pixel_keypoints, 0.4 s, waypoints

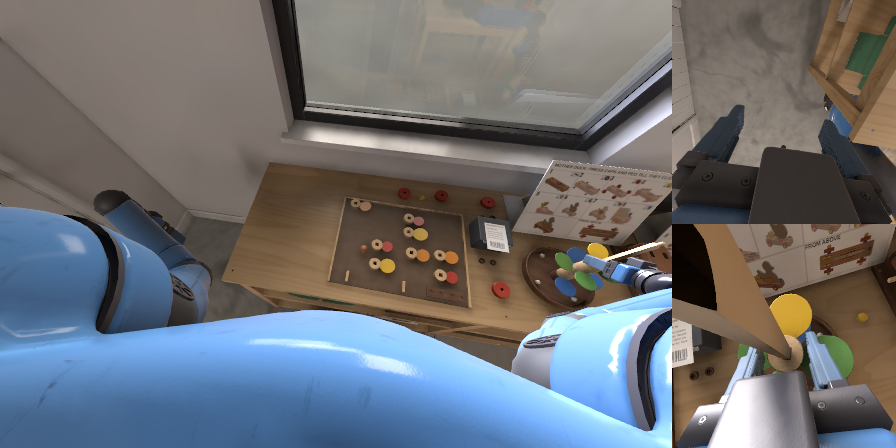R 825 120 699, 18 -21 96, 96 24 -13, 53. L -605 51 806, 0 48 88, 99 13 -7, 94. Base. Camera 1650, 0 -48 -88

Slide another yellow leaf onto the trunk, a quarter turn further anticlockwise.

R820592436756557447785567447 L307495500 B500500500
